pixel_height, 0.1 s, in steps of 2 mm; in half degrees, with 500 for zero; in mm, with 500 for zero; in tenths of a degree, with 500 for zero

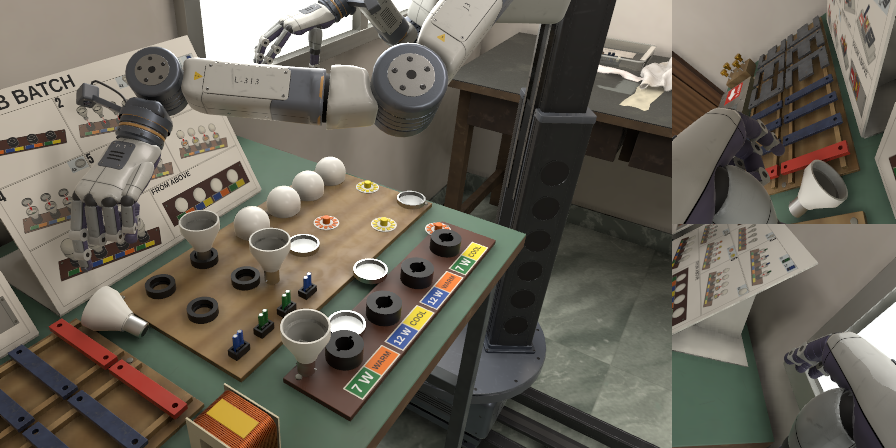R -89 371 1131, -30 94 -15, -84 -34 -43, 96, tips 15 -12 123, 21 106 124, 4 106 125, -13 107 122, -28 104 102. L -283 428 592, -6 98 -17, 32 18 93, 47, tips 15 -4 124, 15 -89 126, 6 -44 74, -10 -40 67, -22 -39 59. Base. Camera 1358, 1 55 84, 100 -1 0

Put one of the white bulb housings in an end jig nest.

R288068494500500500500t500500500 L101260459499494501499i500500500m500500499r500500500l500500500 B500500500
